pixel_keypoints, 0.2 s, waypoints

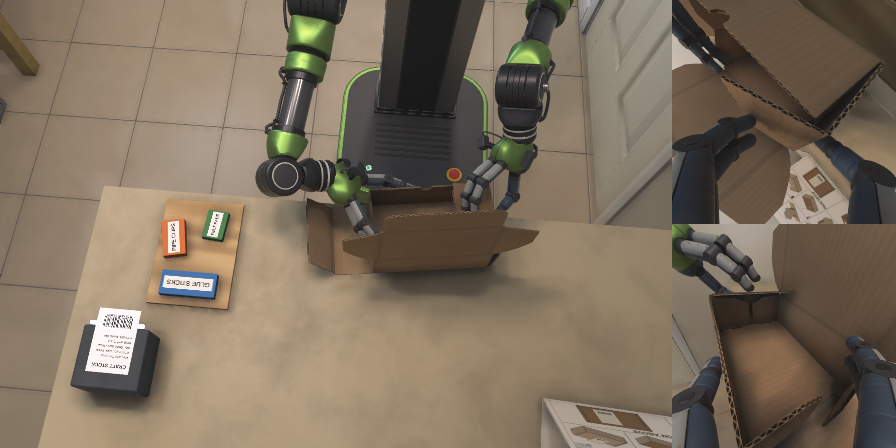R 113 -16 1219, 83 55 8, -44 74 -51, 126, tips 0 -75 145, 12 74 147, -12 74 146. L 279 -27 1194, -43 89 16, 73 23 65, 61, tips 0 40 145, 12 -38 147, -12 -38 147. Base. Camera 1193, -2 -37 -93

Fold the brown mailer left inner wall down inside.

R506439508571449504543530515t500505502i500500500m500488505 L666394499651487498628476511t500497500i500501501m500500500 B500500500
